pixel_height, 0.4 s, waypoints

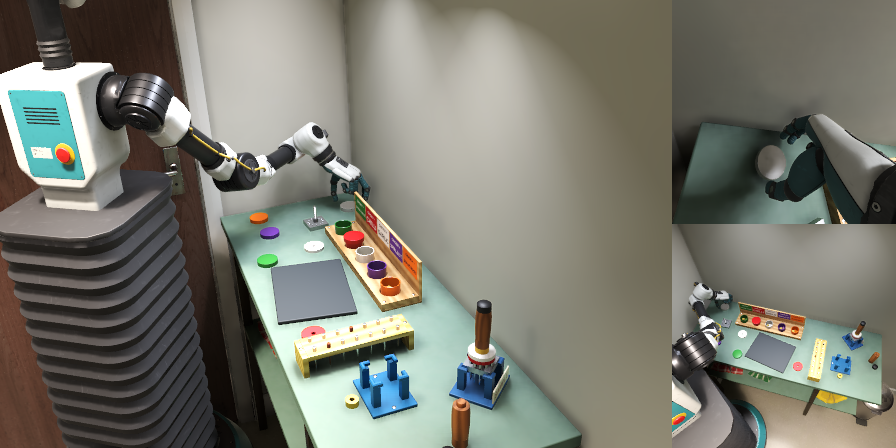R -9 837 1800, -1 100 0, 98 1 -18, 67, tips 14 6 124, 24 88 125, 6 88 125, -10 40 66, -21 39 59. Base. Camera 873, -3 46 89, 100 6 0

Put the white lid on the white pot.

R348197036500500500499t500500500i500500500m500500500r500500500l500500500 B500500500
